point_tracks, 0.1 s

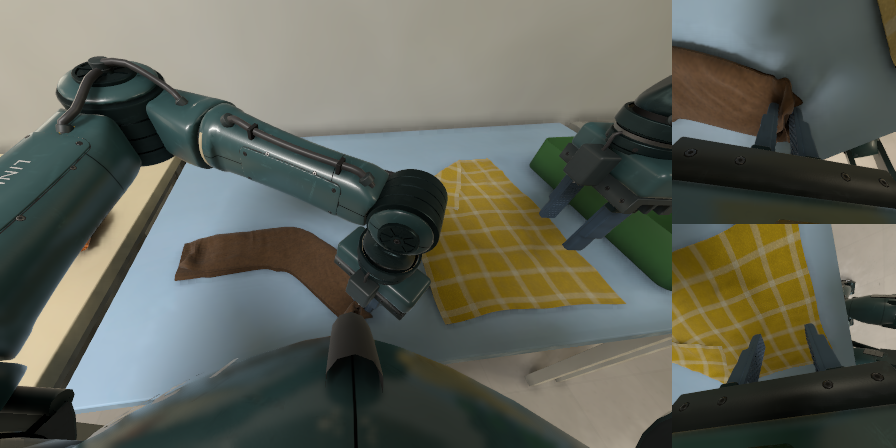R 315 1 340, -1 69 72, -5 72 -69, 50. L 46 118 387, -9 62 78, 72 58 -38, 15. Base. Head 3 47. Camera 1178, 0 -68 -73
0: (641.2, 143.9, 0.254)
1: (548.6, 206.9, 0.365)
2: (578.9, 243.8, 0.316)
10: (382.8, 260.0, 0.293)
11: (373.0, 306.0, 0.380)
12: (355.9, 290.4, 0.393)
base: (0.000, 0.000, 0.000)
head: (0.052, 0.819)

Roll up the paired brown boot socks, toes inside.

0: (640.9, 143.6, 0.254)
1: (548.5, 206.7, 0.365)
2: (578.7, 243.5, 0.316)
10: (378.0, 258.0, 0.297)
11: (364.9, 300.4, 0.387)
12: (355.4, 291.7, 0.395)
